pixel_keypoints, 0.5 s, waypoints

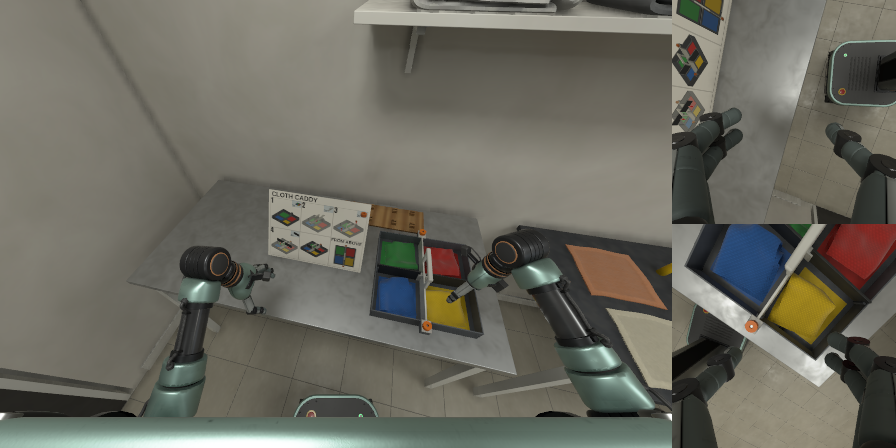R 369 192 644, -3 61 79, 88 -35 30, 84, tips 0 -51 146, 12 51 146, -12 50 147. L -207 199 655, 26 51 82, -1 85 -52, 84, tips 0 51 146, 12 -50 147, -12 -50 147. Base. Head 0 49. Camera 1659, 0 -66 -75

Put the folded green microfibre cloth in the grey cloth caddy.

R650571498612611496640585500t500500500i500500501m500500500 L404581500425630497432572504t500500500i500500500m500500500 B440526385
